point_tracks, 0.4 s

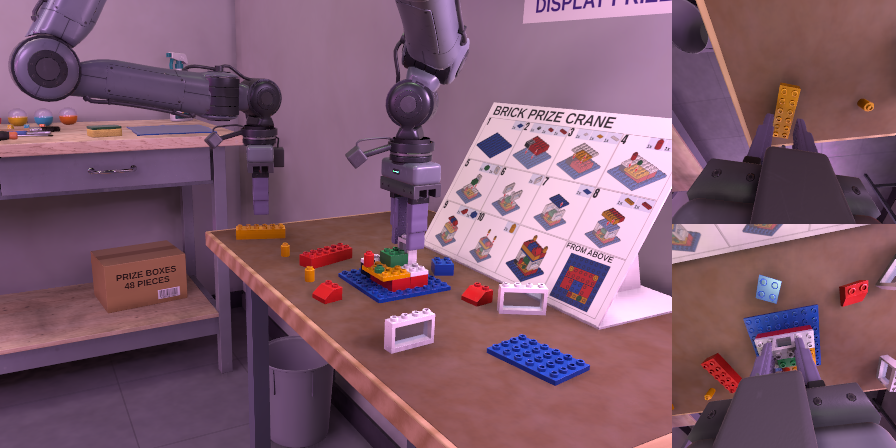R 112 23 959, -1 97 25, 45 23 -86, 31. L -147 -35 1201, -1 97 25, 15 25 -96, 30. Base. Camera 332, 1 -97 -25
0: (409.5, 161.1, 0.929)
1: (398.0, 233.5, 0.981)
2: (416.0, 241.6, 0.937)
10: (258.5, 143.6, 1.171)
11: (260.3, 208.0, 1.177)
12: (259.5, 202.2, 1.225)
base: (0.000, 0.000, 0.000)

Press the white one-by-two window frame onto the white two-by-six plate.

0: (409.7, 161.1, 0.928)
1: (395.5, 232.4, 0.987)
2: (418.8, 242.9, 0.931)
10: (258.3, 143.7, 1.171)
11: (260.1, 208.1, 1.177)
12: (259.3, 202.3, 1.225)
